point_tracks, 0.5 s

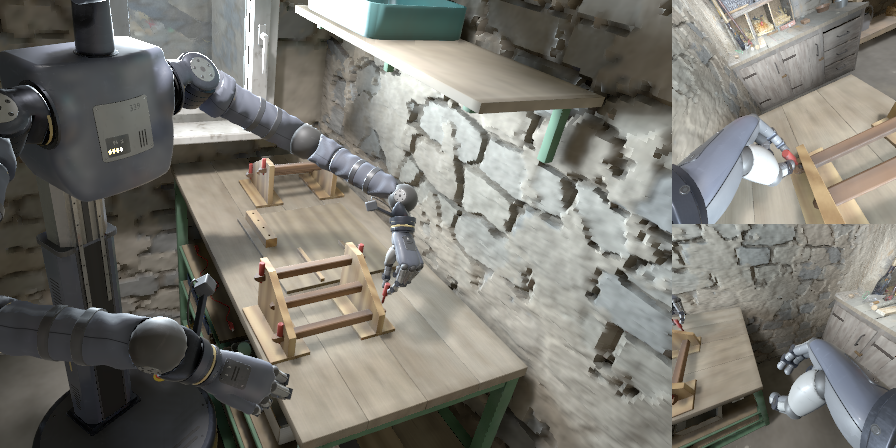R -121 258 861, 4 45 89, 96 22 -16, 36, tips 15 21 124, 24 73 125, 7 72 125, -10 40 66, -21 39 60. L 129 154 1306, -37 86 35, -45 -50 74, 2, tips 15 -35 124, 16 -60 125, 6 -44 66, -10 -41 59, -21 -40 54. Base. Camera 907, 12 -85 -51
0: (246.4, 366.2, 0.754)
1: (244.2, 377.5, 0.866)
2: (276.9, 386.8, 0.857)
3: (0.015, 0.021, 0.124)
4: (0.024, 0.073, 0.125)
5: (0.007, 0.072, 0.125)
6: (-0.010, 0.040, 0.066)
7: (-0.021, 0.039, 0.060)
10: (407.9, 244.6, 1.264)
11: (385.0, 283.2, 1.314)
12: (389.6, 288.3, 1.298)
13: (0.015, -0.035, 0.124)
14: (0.016, -0.060, 0.125)
15: (0.006, -0.044, 0.066)
16: (-0.010, -0.041, 0.059)
17: (-0.021, -0.040, 0.054)
base: (0.000, 0.000, 0.000)

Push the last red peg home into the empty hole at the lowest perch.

0: (246.3, 366.1, 0.754)
1: (244.0, 377.3, 0.866)
2: (276.9, 386.7, 0.857)
4: (0.024, 0.074, 0.125)
10: (406.2, 248.4, 1.269)
11: (384.0, 287.0, 1.319)
12: (388.2, 291.8, 1.304)
13: (0.016, -0.041, 0.123)
14: (0.017, -0.055, 0.123)
17: (-0.021, -0.040, 0.053)
